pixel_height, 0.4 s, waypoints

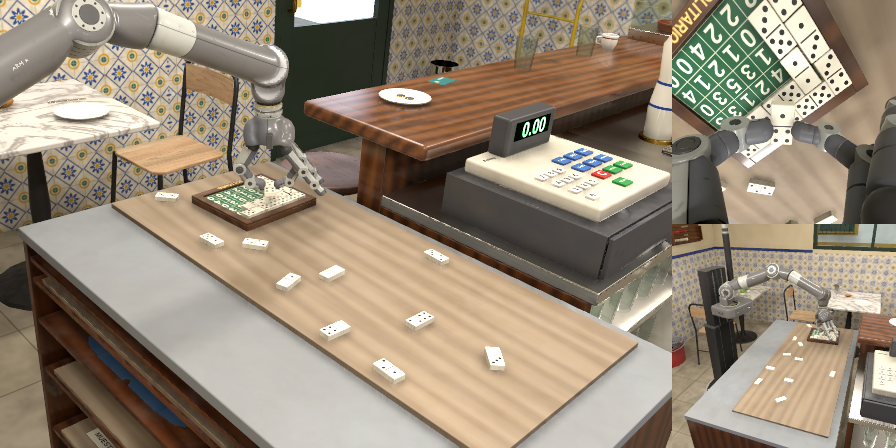R -104 662 1528, 5 100 5, 99 -5 10, 17, tips 0 -23 158, 30 113 167, 0 18 160, -30 113 167. Base. Camera 738, 3 44 90, 100 -7 0

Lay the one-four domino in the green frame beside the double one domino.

R262178074499424493485t500503499i500500500m500496498r500500500 B500500500
